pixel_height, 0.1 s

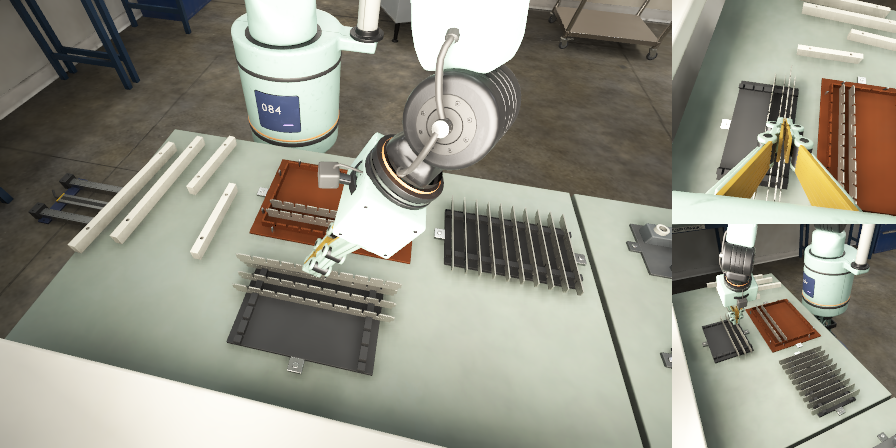R -19 489 292, -41 91 6, 19 2 98, 1. Camera 581, 2 79 61, 100 -3 0

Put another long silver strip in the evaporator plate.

R324235092502501500499
